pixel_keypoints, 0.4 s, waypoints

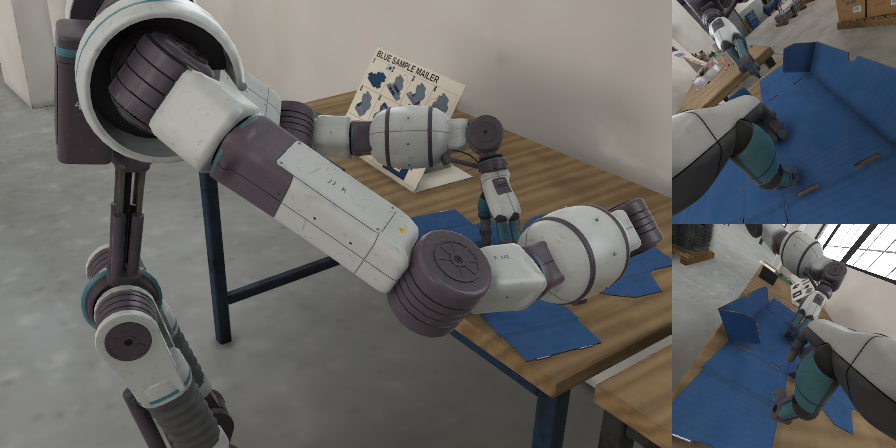R 432 122 1613, -2 80 60, -33 -57 75, 34, tips 24 20 140, 23 96 141, 8 54 93. L 357 52 1859, 2 88 47, -34 -43 84, 60, tips 21 -18 153, 30 -98 154, 6 -98 154. Base. Camera 1741, -2 -88 -47

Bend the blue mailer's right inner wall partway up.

R742576481739667475722637480t500500500i500500499m500500500 L660473506647531507666558504t499502500i501493501m500500500 B500500500
